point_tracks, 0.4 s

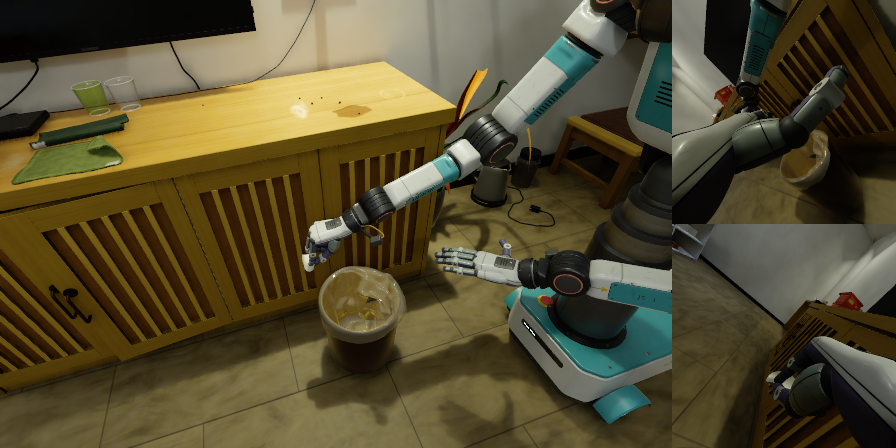R -56 97 910, -33 77 54, -92 -15 -35, 0, tips 18 45 120, 22 57 122, 5 30 83, -8 25 77, -19 29 76. L 328 138 854, -31 57 76, 80 59 -12, 93, tips 117 -34 41, 26 -137 95, 4 -146 101, -17 -139 95, -39 -121 81. Camera 1120, -6 -77 -64
0: (328.4, 224.6, 0.845)
1: (317.5, 260.0, 0.914)
2: (310.3, 259.2, 0.907)
3: (0.018, 0.045, 0.120)
4: (0.022, 0.057, 0.122)
5: (0.005, 0.030, 0.083)
6: (-0.008, 0.025, 0.077)
7: (-0.019, 0.029, 0.076)
10: (500.4, 254.1, 0.764)
11: (487.0, 292.6, 0.848)
12: (448.6, 264.8, 0.861)
13: (0.117, -0.034, 0.041)
14: (0.026, -0.137, 0.095)
15: (0.004, -0.146, 0.101)
16: (-0.017, -0.139, 0.095)
17: (-0.039, -0.121, 0.081)

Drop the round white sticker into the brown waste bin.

0: (346.4, 244.0, 0.904)
1: (339.7, 275.8, 0.977)
2: (332.9, 275.6, 0.971)
3: (0.018, 0.050, 0.117)
4: (0.022, 0.055, 0.122)
5: (0.006, 0.028, 0.083)
6: (-0.008, 0.025, 0.078)
7: (-0.016, 0.029, 0.075)
10: (500.5, 254.0, 0.764)
11: (487.2, 292.5, 0.848)
12: (448.6, 264.6, 0.861)
15: (0.005, -0.146, 0.101)
16: (-0.017, -0.140, 0.095)
